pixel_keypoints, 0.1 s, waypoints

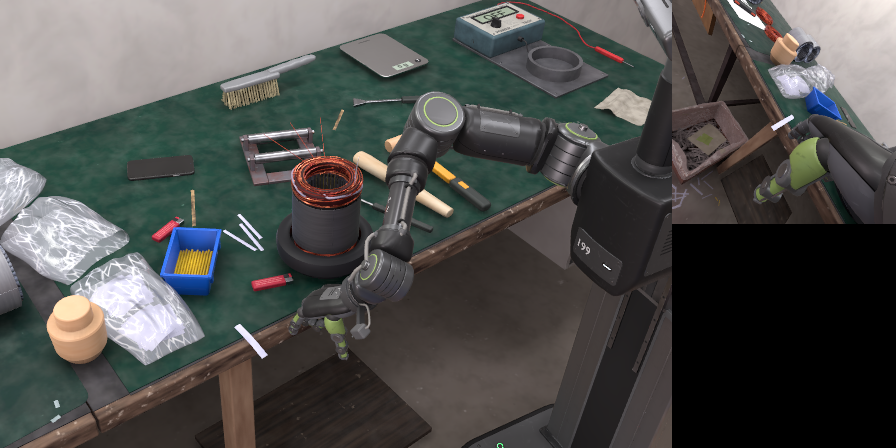R -29 200 1397, -2 78 62, -89 -30 35, 57, tips 21 2 115, 17 100 109, 6 50 75, -12 47 65, -27 44 60. Camera 1877, 3 -78 -63

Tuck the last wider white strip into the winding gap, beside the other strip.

R483595500503684499462659501t496497499i500500500m500499497r500500500l501500499
